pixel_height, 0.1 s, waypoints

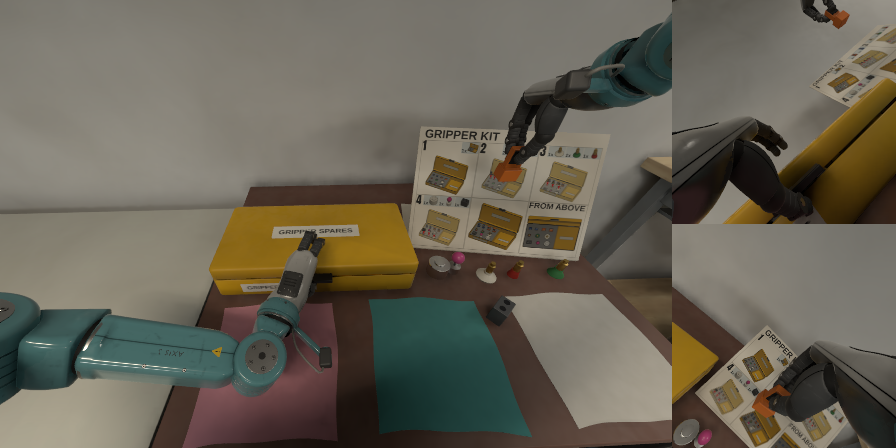R 292 185 390, 1 99 17, 3 -17 98, 10, tips 14 33 124, 19 56 126, 3 58 125. L -42 409 345, 18 62 77, -14 79 -60, 73, tips 15 -2 124, 21 -89 125, 4 -89 126. Base. Head -14 41. Camera 496, 0 66 75, 100 0 0

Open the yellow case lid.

R516149312500500501490t503524491i500483493m500495498 L314259094499499501497t500496500i500500500m500500500 B500499500 E499500
